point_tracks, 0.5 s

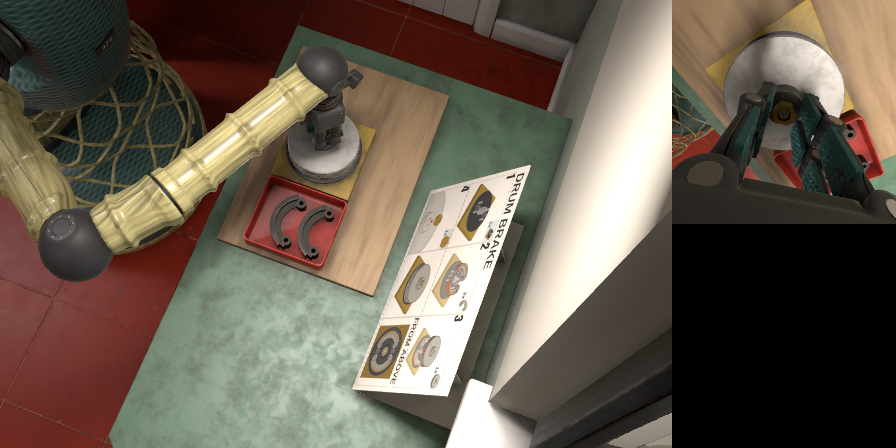R -23 -172 1805, 0 34 94, 38 87 -31, 27. Camera 1766, 1 -34 -94
0: (321.8, 101.4, 1.691)
1: (317.8, 119.9, 1.812)
2: (327.3, 141.3, 1.797)

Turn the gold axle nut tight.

0: (321.9, 101.5, 1.692)
1: (320.5, 126.1, 1.808)
2: (324.6, 135.2, 1.802)
